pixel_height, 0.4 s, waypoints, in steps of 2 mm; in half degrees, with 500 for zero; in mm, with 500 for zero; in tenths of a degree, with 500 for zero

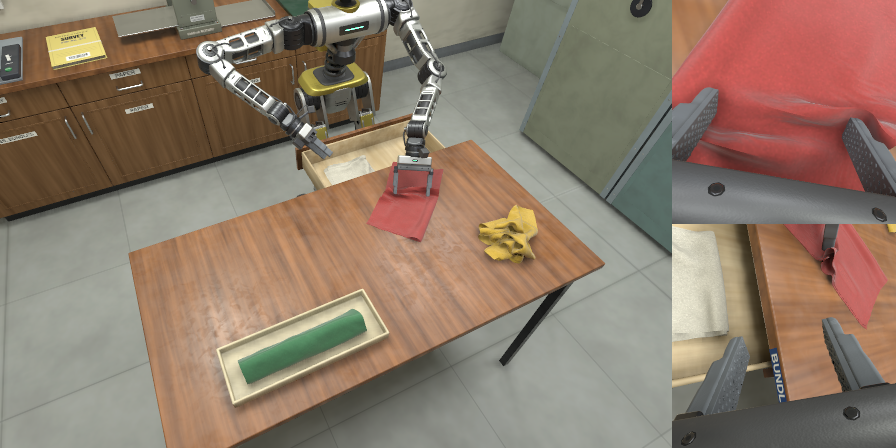R -31 953 1130, 76 59 -29, 31 -71 -64, 60. L 264 1028 1020, -6 76 -64, -100 0 9, 100. Base. Camera 1845, 0 76 65, 100 -1 0

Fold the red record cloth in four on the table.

R325153446 L408191408500471500500 B500500500
